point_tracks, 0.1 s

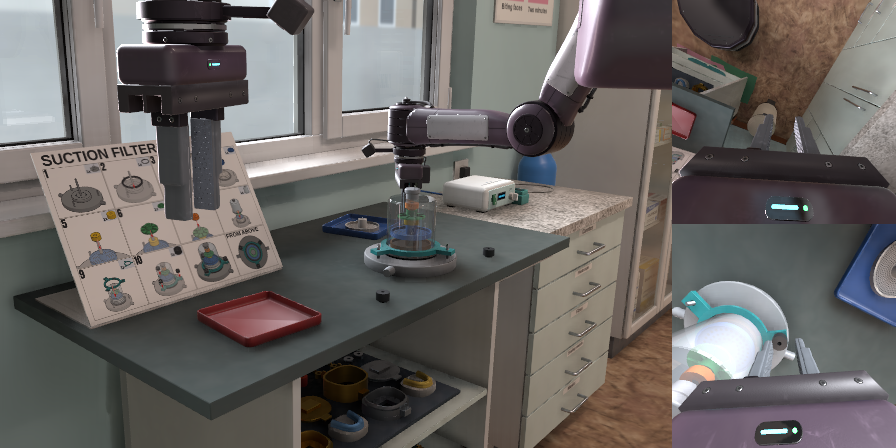R 153 -15 1491, -1 97 24, 0 -24 97, 32. L -115 -20 555, -1 97 25, -37 23 -90, 30. Base. Camera 438, 1 -97 -25
0: (407.8, 161.3, 1.462)
1: (406.9, 218.9, 1.466)
2: (404.4, 213.3, 1.516)
10: (185.0, 44.8, 0.525)
11: (174.0, 204.7, 0.532)
12: (208.6, 192.4, 0.577)
base: (0.000, 0.000, 0.000)

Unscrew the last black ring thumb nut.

0: (407.2, 161.9, 1.461)
1: (401.2, 219.2, 1.468)
2: (409.7, 214.3, 1.513)
10: (185.4, 44.6, 0.525)
11: (174.4, 204.5, 0.532)
12: (209.0, 192.2, 0.577)
